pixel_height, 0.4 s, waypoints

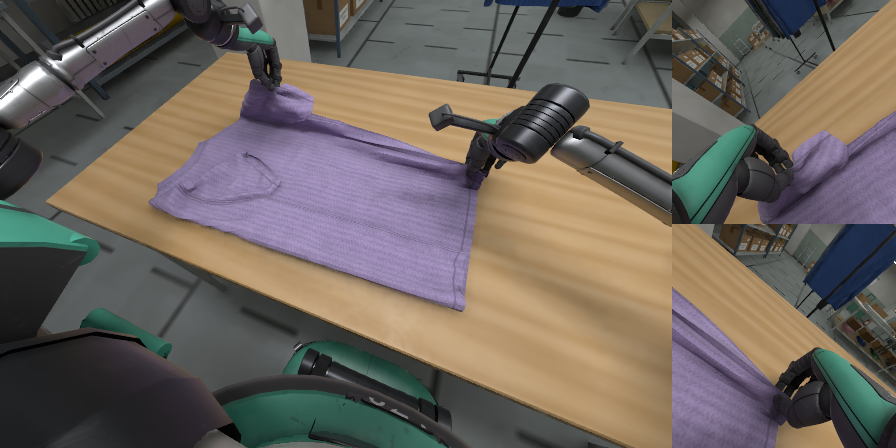R 242 372 350, 4 100 8, 38 -9 92, 3, tips 17 41 123, 21 59 125, 4 59 125, -12 54 122, -28 56 109. L -170 300 567, 1 100 5, -45 5 -89, 0, tips 16 -43 122, 20 -58 126, 4 -56 124, -12 -52 122, -27 -53 109. Base. Head 22 48. Camera 420, -6 85 53, 100 7 0

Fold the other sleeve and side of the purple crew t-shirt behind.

R470170049507500498497t500511496i499492497m500495498r500500500l500501500 L258093130503492498501t501490496i500509496m500503499r500500500l500500500 B500500500 E500500
